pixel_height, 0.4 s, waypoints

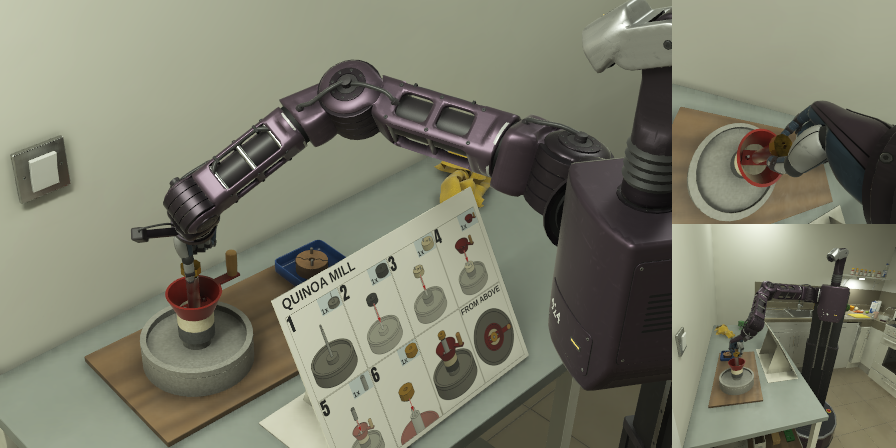R -219 976 1303, 0 100 0, -17 0 99, 19, tips 13 19 104, 12 62 105, 6 38 53, -8 35 48, -19 35 43. Base. Camera 1175, 0 57 82, 100 -1 0

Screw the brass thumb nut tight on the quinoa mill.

R190267198499392500504t500497500i500501500m500500505r499499505l500499502 B500500500
